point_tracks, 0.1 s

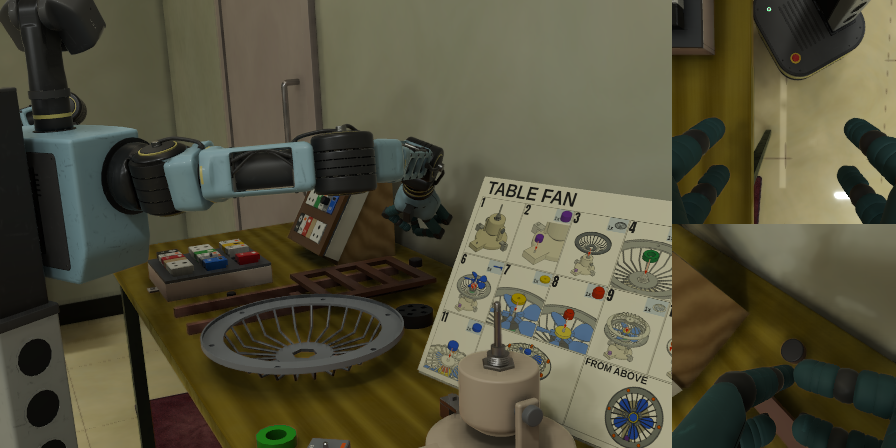R 162 9 1596, 5 57 82, 88 36 -30, 0, tips 1 1 132, 19 13 106, -19 12 106, -19 -13 105. L -542 -32 1706, 17 99 -1, -91 15 -38, 78, tips 19 47 131, 19 -47 131, -19 -47 131, -19 47 131. Base. Camera 481, -6 -97 -23
0: (417.4, 191.9, 1.498)
1: (410.8, 225.7, 1.599)
2: (419.8, 229.3, 1.593)
3: (0.001, 0.001, 0.132)
4: (0.019, 0.013, 0.106)
5: (-0.019, 0.012, 0.106)
6: (-0.019, -0.013, 0.105)
10: (75.5, 153.7, 1.707)
11: (60.8, 211.6, 1.687)
12: (107.6, 205.2, 1.725)
13: (0.019, 0.047, 0.131)
14: (0.019, -0.047, 0.131)
15: (-0.019, -0.047, 0.131)
16: (-0.019, 0.047, 0.131)
base: (0.000, 0.000, 0.000)

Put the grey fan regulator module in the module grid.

0: (417.2, 191.8, 1.498)
1: (410.6, 225.6, 1.599)
2: (419.6, 229.2, 1.593)
3: (0.002, -0.003, 0.133)
4: (0.019, 0.014, 0.109)
5: (-0.019, 0.014, 0.109)
6: (-0.019, -0.015, 0.108)
10: (75.3, 153.7, 1.707)
11: (60.5, 211.7, 1.687)
12: (107.6, 205.2, 1.725)
16: (-0.019, 0.046, 0.131)
